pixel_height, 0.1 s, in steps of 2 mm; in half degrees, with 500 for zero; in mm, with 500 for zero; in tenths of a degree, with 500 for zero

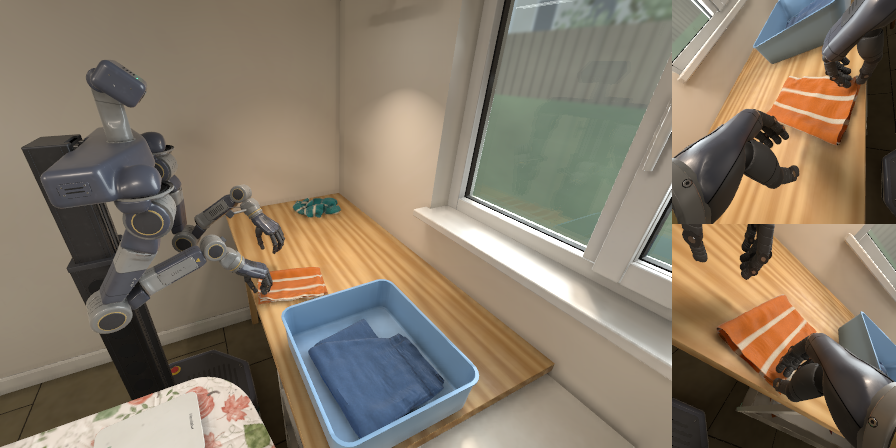R -269 697 853, 1 100 1, 91 -1 42, 8, tips 15 35 125, 21 58 125, 4 58 125, -13 59 121, -27 61 109. L -265 650 1040, 0 100 -1, -90 0 43, 44, tips 15 -17 125, 21 -76 125, 4 -77 125, -13 -77 121, -28 -78 110. Base. Camera 1542, 0 46 89, 100 0 0

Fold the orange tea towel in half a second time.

R258288421500500500501t500500500i500500500m500500500r500500500l500501500 L268247446500500500501t500500500m500500500r500500500l500500500 B500500500
